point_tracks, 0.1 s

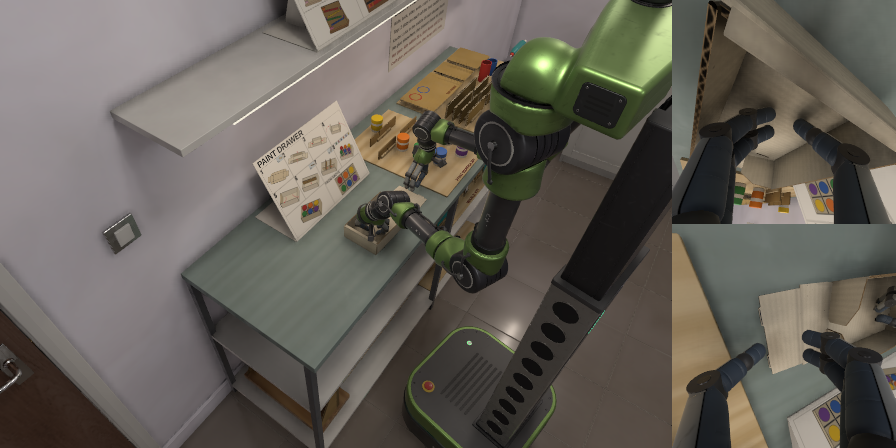R 276 -139 1692, -26 86 44, -58 22 -79, 40, tips 0 -29 145, 12 28 146, -12 28 146. L 124 15 1586, 13 35 93, -98 -7 17, 20, tips 0 19 146, 12 -17 146, -12 -18 147. Base. Camera 2062, -2 -68 -74
0: (424.6, 152.4, 1.639)
1: (416.7, 182.4, 1.715)
2: (409.1, 185.1, 1.668)
3: (0.000, -0.029, 0.145)
4: (0.012, 0.028, 0.146)
5: (-0.012, 0.028, 0.146)
10: (370.0, 214.0, 1.475)
11: (366.3, 226.9, 1.590)
12: (378.2, 227.8, 1.583)
13: (0.000, 0.019, 0.146)
14: (0.012, -0.017, 0.146)
15: (-0.012, -0.018, 0.147)
base: (0.000, 0.000, 0.000)

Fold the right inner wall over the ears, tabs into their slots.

0: (422.5, 156.8, 1.650)
1: (414.8, 186.5, 1.726)
2: (407.3, 189.3, 1.679)
3: (0.000, -0.029, 0.146)
4: (0.012, 0.027, 0.146)
10: (371.4, 217.6, 1.488)
11: (365.8, 230.1, 1.603)
12: (380.7, 231.3, 1.595)
14: (0.012, -0.038, 0.153)
15: (-0.012, -0.018, 0.146)
